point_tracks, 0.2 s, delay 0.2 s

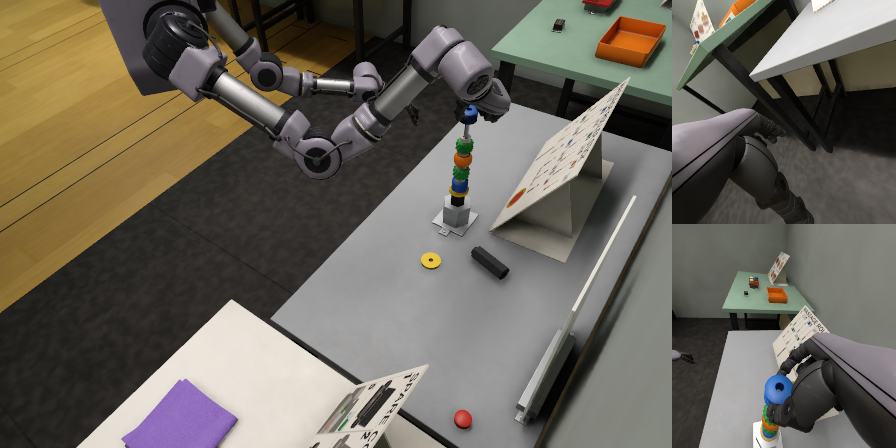R 291 -239 1076, -14 35 93, 92 -29 25, 21, tips 15 20 124, 22 67 126, 5 45 62, -12 43 56, -28 40 51. L 214 -341 1713, 8 68 73, -97 21 -8, 96, tips 15 12 123, 26 -105 124, 5 -106 125, -16 -106 122, -40 -102 103. Base. Camera 1705, -8 -68 -73
0: (494.2, 77.2, 0.965)
1: (461.9, 114.3, 1.071)
2: (478.4, 109.7, 1.081)
3: (0.015, 0.020, 0.124)
4: (0.022, 0.067, 0.126)
5: (0.005, 0.045, 0.062)
6: (-0.012, 0.043, 0.056)
7: (-0.028, 0.040, 0.051)
10: (397.8, 93.1, 1.625)
11: (381.2, 126.7, 1.708)
12: (413.9, 120.2, 1.718)
13: (0.015, 0.012, 0.123)
14: (0.026, -0.105, 0.124)
15: (0.005, -0.106, 0.125)
16: (-0.016, -0.106, 0.122)
17: (-0.040, -0.102, 0.103)
base: (0.000, 0.000, 0.000)

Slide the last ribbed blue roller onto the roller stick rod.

0: (491.3, 94.7, 0.993)
1: (463.1, 128.3, 1.101)
2: (473.2, 125.4, 1.108)
3: (0.018, 0.035, 0.121)
4: (0.021, 0.051, 0.121)
5: (0.005, 0.045, 0.063)
7: (-0.027, 0.040, 0.051)
10: (397.8, 93.1, 1.626)
11: (381.1, 126.8, 1.709)
12: (413.8, 120.3, 1.718)
